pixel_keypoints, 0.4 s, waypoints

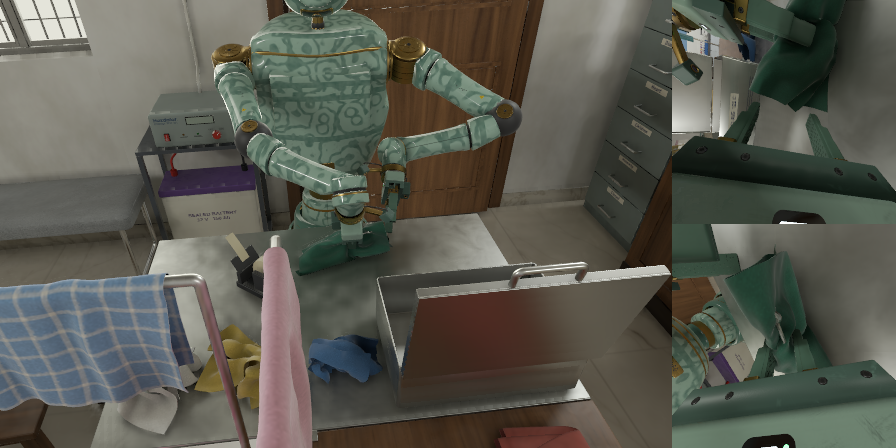R 39 37 1154, 5 51 86, 6 86 -51, 24. L 138 -3 1172, -10 93 -36, 0 36 93, 66. Base. Camera 769, -3 -81 -59

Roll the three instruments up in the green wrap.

R513489499514507502515526510 L527441522529511502530484509 B500500500
